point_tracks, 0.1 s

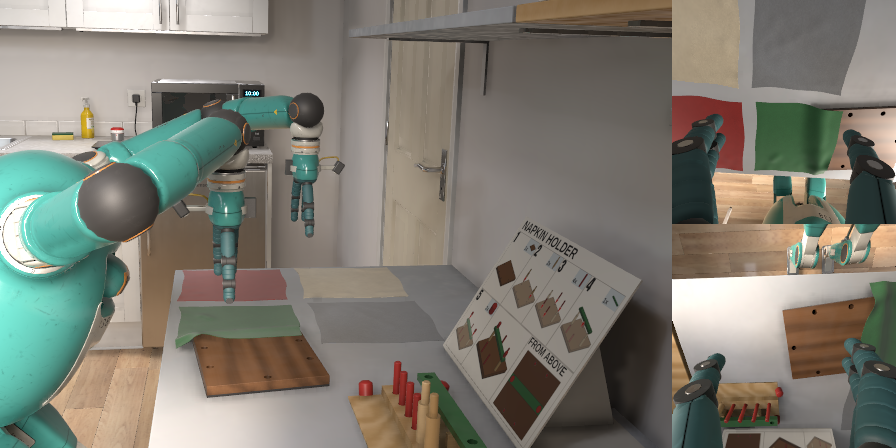R -174 88 1213, -3 98 22, -18 -22 96, 126, tips 0 -75 146, 12 74 147, -12 74 147. L -67 -4 1600, -3 98 22, 18 22 -96, 126, tips 0 75 145, 12 -74 147, -12 -74 147. Base. Camera 559, 3 -98 -22
0: (225.7, 204.6, 1.187)
1: (228.2, 292.2, 1.143)
2: (224.3, 265.6, 1.283)
3: (0.000, -0.075, 0.146)
4: (0.012, 0.074, 0.147)
5: (-0.012, 0.074, 0.147)
10: (304.4, 164.8, 1.574)
11: (308.4, 229.0, 1.530)
12: (298.6, 213.9, 1.670)
13: (0.000, 0.075, 0.145)
14: (0.012, -0.074, 0.147)
15: (-0.012, -0.074, 0.147)
base: (0.000, 0.000, 0.000)

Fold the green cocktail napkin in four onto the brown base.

0: (225.7, 204.6, 1.187)
1: (228.1, 292.1, 1.143)
2: (224.2, 265.5, 1.283)
10: (304.3, 164.8, 1.574)
11: (308.4, 229.0, 1.530)
12: (298.6, 213.9, 1.670)
base: (0.000, 0.028, 0.000)
